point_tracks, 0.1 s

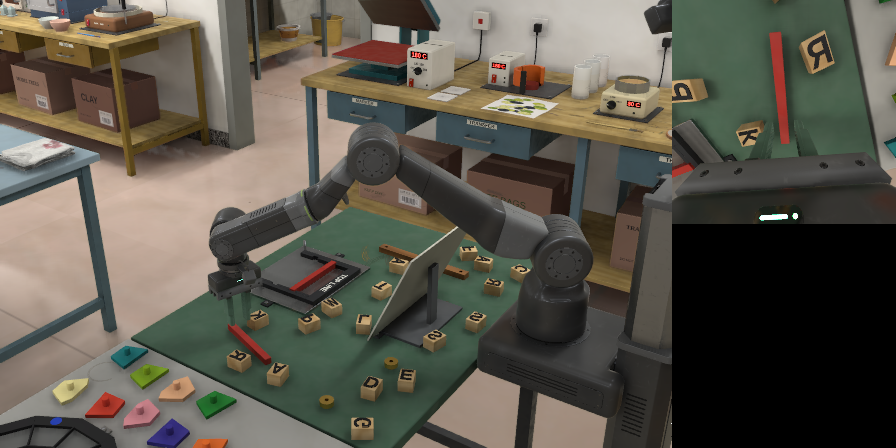R -221 211 1799, 3 90 43, -82 27 -50, 29. Base. Camera 1024, -2 -90 -43
0: (233.2, 269.6, 1.747)
1: (247.2, 312.4, 1.811)
2: (228.2, 319.4, 1.787)
base: (0.000, 0.000, 0.000)

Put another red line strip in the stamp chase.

0: (234.1, 271.6, 1.749)
1: (247.8, 314.2, 1.813)
2: (228.7, 321.2, 1.789)
